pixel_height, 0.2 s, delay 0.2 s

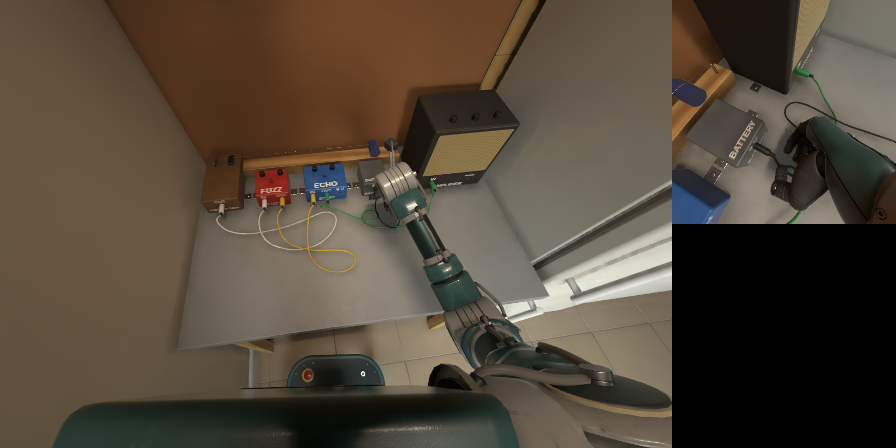R 128 618 456, -47 82 34, 88 41 22, 9, tips 17 30 106, 18 64 108, 7 44 74, -9 40 66, -21 39 59. Base. Head -1 59. Camera 669, 0 86 51, 100 0 0

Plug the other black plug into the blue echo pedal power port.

R386204059502458495500t500500500i500500500m500500500r500500499l500500499 B500500500
